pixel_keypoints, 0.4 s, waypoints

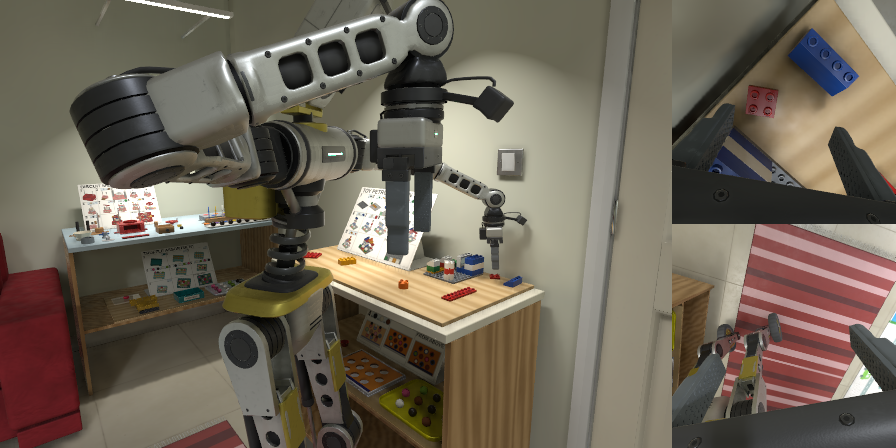R 86 8 451, 2 98 18, -40 17 -90, 110. L 519 123 1299, 9 98 15, -34 17 -92, 84. Base. Camera 442, -2 -98 -18

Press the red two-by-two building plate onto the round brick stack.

R576347500 L656507503658567503656554503 B499500500
